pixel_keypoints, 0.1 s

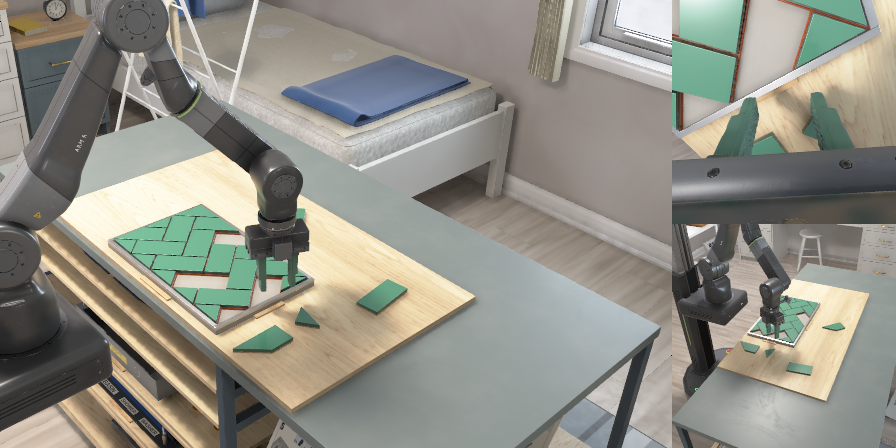R -111 109 1538, -4 85 52, 95 -14 29, 45. Base. Camera 970, 3 -85 -52

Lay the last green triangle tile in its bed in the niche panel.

R461525484444613481475599487 B500500500
